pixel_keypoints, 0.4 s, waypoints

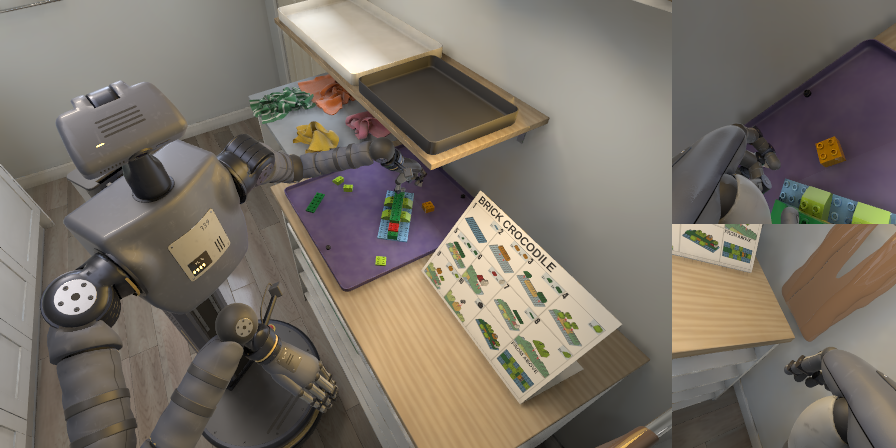R -59 322 801, 7 67 74, 92 25 -32, 96, tips 15 -12 123, 21 106 124, 4 106 125, -13 107 122, -28 104 102. L 243 -116 1286, 7 68 73, -86 42 -30, 25, tips 16 -19 106, 16 -75 107, 6 -44 74, -10 -41 65, -22 -40 58. Base. Camera 976, -7 -67 -74

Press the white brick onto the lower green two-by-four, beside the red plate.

R463694500 L585381550579429541584416553t500500500i500500500m500500500r500501501l500501501 B500500500
